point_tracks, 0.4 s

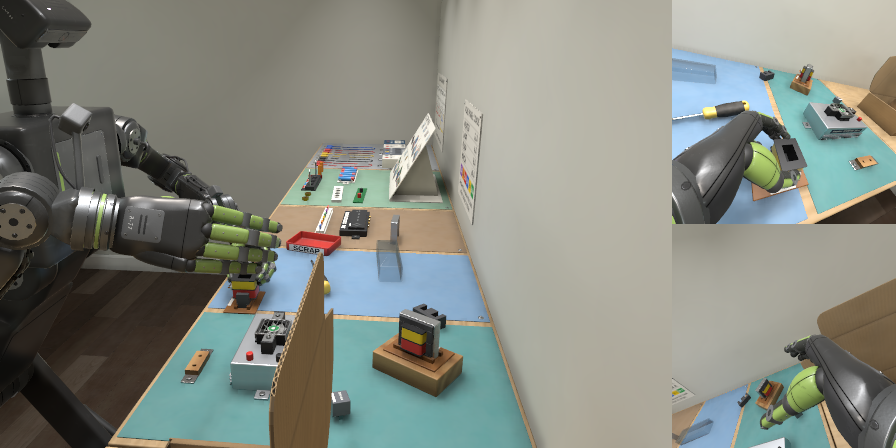R -123 6 640, 52 14 84, 85 7 -53, 96, tips 15 -12 123, 21 106 124, 4 106 125, -13 107 122, -28 104 102. L -197 117 1158, -8 82 -57, -100 -4 9, 47, tips 15 -15 124, 24 -76 126, 6 -77 125, -10 -43 56, -22 -41 51. Base. Camera 551, 0 -94 -33
0: (153.2, 212.0, 0.539)
1: (199.2, 224.3, 0.671)
2: (270.6, 231.2, 0.609)
3: (0.015, -0.012, 0.123)
4: (0.021, 0.106, 0.124)
5: (0.004, 0.106, 0.125)
6: (-0.013, 0.107, 0.122)
7: (-0.028, 0.104, 0.102)
10: (254.4, 231.1, 1.227)
11: (230.4, 275.5, 1.161)
12: (260.2, 276.9, 1.155)
13: (0.015, -0.015, 0.124)
14: (0.024, -0.076, 0.126)
15: (0.006, -0.077, 0.125)
16: (-0.010, -0.043, 0.056)
17: (-0.022, -0.041, 0.051)
base: (0.000, 0.000, 0.000)

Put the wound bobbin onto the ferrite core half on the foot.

0: (153.1, 211.8, 0.539)
1: (199.1, 224.2, 0.671)
2: (270.4, 231.1, 0.609)
10: (254.6, 234.4, 1.230)
11: (234.0, 279.0, 1.163)
12: (257.1, 280.0, 1.159)
13: (0.019, -0.038, 0.120)
14: (0.023, -0.065, 0.124)
15: (0.005, -0.066, 0.123)
16: (-0.011, -0.043, 0.056)
17: (-0.021, -0.042, 0.052)
